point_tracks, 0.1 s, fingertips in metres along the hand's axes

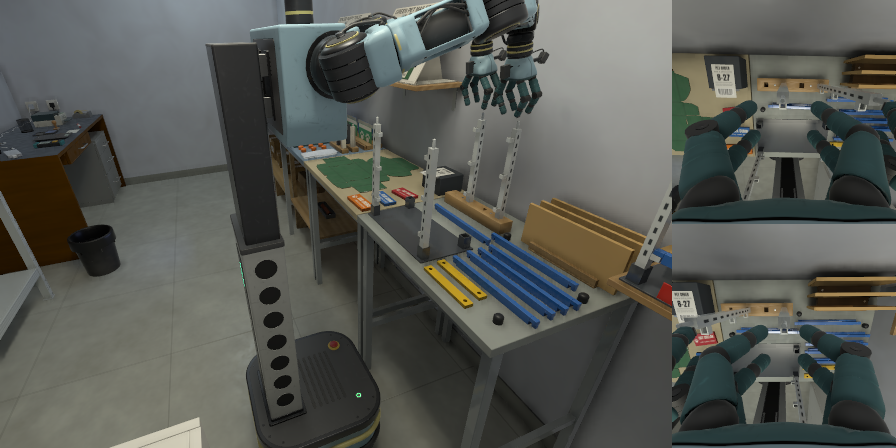R 491 -314 965, 20 83 51, 36 43 -83, 32, tips 18 -24 131, 19 24 131, -19 24 131, -19 -24 131. L 441 -374 1078, 20 83 52, 37 43 -82, 55, tips 18 36 131, 19 -36 131, -19 -35 131, -19 35 131. Base. Camera 1350, -3 -88 -47
0: (517.9, 60.9, 0.904)
1: (507.7, 106.5, 0.987)
2: (522.5, 109.4, 0.944)
3 thumb: (0.018, -0.024, 0.131)
4 index: (0.019, 0.024, 0.131)
5 middle: (-0.019, 0.024, 0.131)
6 ring: (-0.019, -0.024, 0.131)
10: (480.4, 58.2, 1.015)
11: (488.5, 102.3, 1.047)
12: (471.1, 98.7, 1.109)
13 thumb: (0.018, 0.036, 0.131)
14 index: (0.019, -0.036, 0.131)
15 middle: (-0.019, -0.035, 0.131)
16 ring: (-0.019, 0.035, 0.131)
base: (0.000, 0.000, 0.000)

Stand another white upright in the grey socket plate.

0: (517.8, 60.9, 0.904)
1: (507.6, 106.5, 0.987)
2: (522.5, 109.4, 0.944)
10: (479.9, 58.4, 1.017)
11: (488.0, 102.4, 1.049)
12: (470.7, 98.8, 1.110)
15 middle: (-0.019, -0.036, 0.131)
16 ring: (-0.019, 0.036, 0.131)
